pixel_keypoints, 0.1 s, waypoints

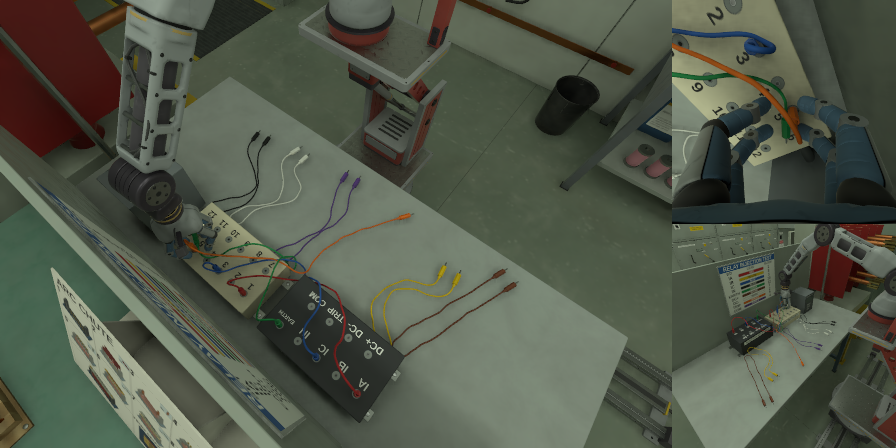R -327 46 794, -1 46 89, -91 36 -20, 28, tips 18 -21 146, 18 23 146, -18 20 147, -18 -22 146. Base. Camera 830, 1 -45 -89

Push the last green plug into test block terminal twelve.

R342497521370527516355536519t500507498i500492498m500491497r500509497
